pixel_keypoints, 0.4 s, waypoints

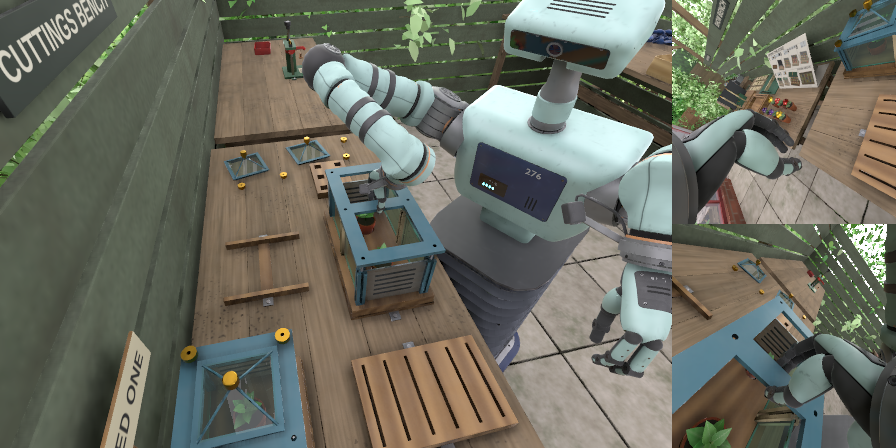R 93 -47 782, 0 73 69, -21 -67 71, 27, tips 12 19 104, 19 59 106, 5 59 105. L 324 150 414, 1 72 69, 23 -67 70, 17, tips 13 -24 105, 20 -54 105, 5 -54 105. Base. Camera 690, -1 -72 -69

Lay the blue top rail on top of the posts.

R544406507541478513537465499t501516495i499491498m499492497 L828594500759663496768700504t500500500i500500500m500500500 B500500500
